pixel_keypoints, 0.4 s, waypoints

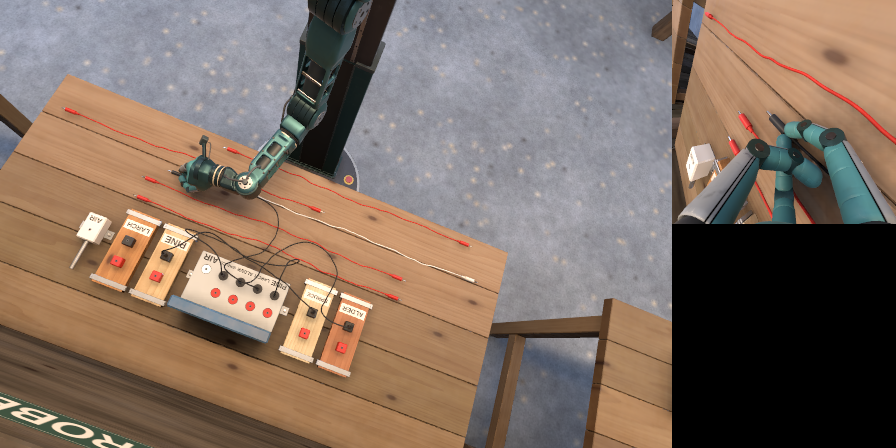R -456 -147 1206, -76 -5 65, 56 44 70, 16, tips 0 29 106, 9 5 151, -9 5 151. Base. Camera 1194, 16 -27 -95

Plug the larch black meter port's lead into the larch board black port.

R369423501344422506350428497t500500500i488494491m512494492 B500500500
